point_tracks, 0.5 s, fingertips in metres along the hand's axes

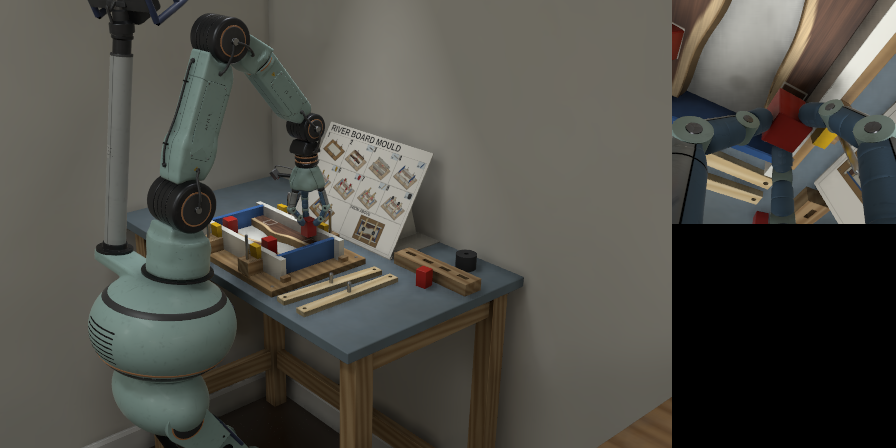R -73 -12 2227, 1 93 38, 77 -25 59, 26, tips 0 -19 144, 21 10 146, -20 10 146. Base. Camera 931, 0 -93 -37
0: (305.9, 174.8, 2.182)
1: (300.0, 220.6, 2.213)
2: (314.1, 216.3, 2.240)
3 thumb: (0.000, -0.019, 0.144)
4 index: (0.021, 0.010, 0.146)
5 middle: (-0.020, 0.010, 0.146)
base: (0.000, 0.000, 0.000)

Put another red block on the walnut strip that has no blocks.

0: (306.7, 179.8, 2.189)
1: (303.5, 224.8, 2.224)
2: (313.1, 221.6, 2.243)
3 thumb: (0.000, -0.012, 0.142)
4 index: (0.006, 0.007, 0.140)
5 middle: (-0.006, 0.005, 0.140)
